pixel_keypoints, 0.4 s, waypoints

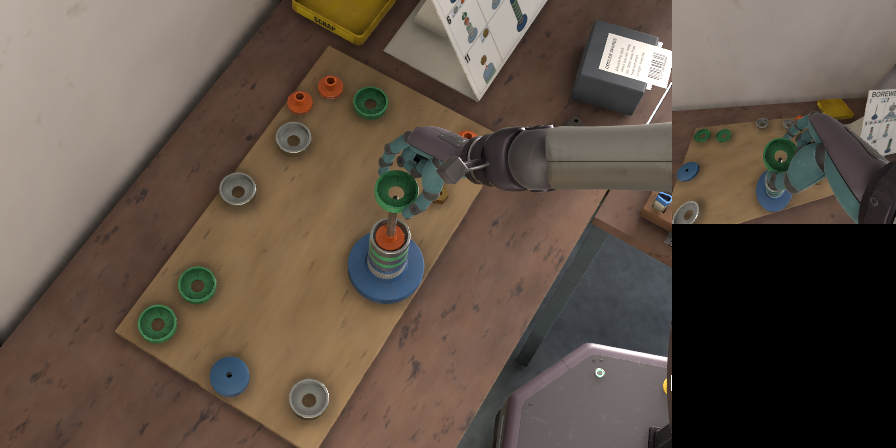R 82 -46 1356, -44 57 69, -47 -80 37, 35, tips 16 12 125, 14 81 125, 6 45 63, -10 43 56, -22 42 51. Camera 1500, 1 -42 -91

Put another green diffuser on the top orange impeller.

R600403551564499550550465545t501512499i502488499m500500500r500500500l501499501
